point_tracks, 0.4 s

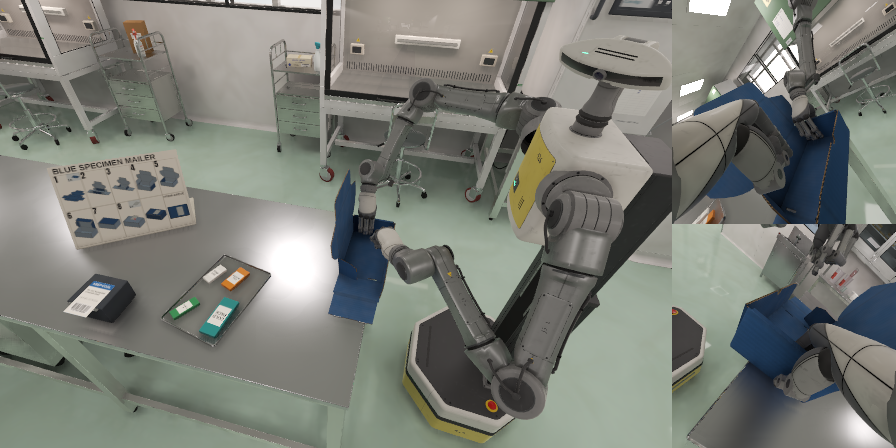R 128 21 1295, -4 79 61, -14 60 -79, 3, tips 17 43 133, 25 63 136, 7 62 135, -11 61 130. L 148 75 1051, -18 34 92, 27 92 -28, 0, tips 22 -48 87, 19 -51 134, 7 -47 80, -11 -43 71. Base. Camera 894, 3 -75 -66
0: (370.0, 203.3, 1.222)
1: (367.2, 226.5, 1.303)
2: (366.8, 230.0, 1.286)
3: (0.017, 0.043, 0.133)
4: (0.025, 0.063, 0.136)
5: (0.007, 0.062, 0.135)
6: (-0.011, 0.061, 0.130)
10: (393.6, 234.8, 0.940)
11: (381.7, 248.9, 1.048)
12: (379.8, 243.1, 1.054)
13: (0.022, -0.048, 0.087)
14: (0.019, -0.051, 0.134)
15: (0.007, -0.047, 0.080)
16: (-0.011, -0.043, 0.071)
base: (0.000, 0.000, 0.000)

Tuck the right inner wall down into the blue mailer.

0: (370.3, 203.1, 1.221)
1: (367.4, 226.6, 1.302)
2: (367.1, 229.7, 1.286)
3: (0.020, 0.083, 0.109)
4: (0.020, 0.037, 0.123)
5: (0.006, 0.049, 0.129)
6: (-0.011, 0.058, 0.129)
10: (393.9, 235.1, 0.939)
11: (381.9, 249.2, 1.048)
12: (380.0, 243.3, 1.053)
13: (0.023, -0.048, 0.088)
14: (0.019, -0.052, 0.134)
15: (0.006, -0.047, 0.080)
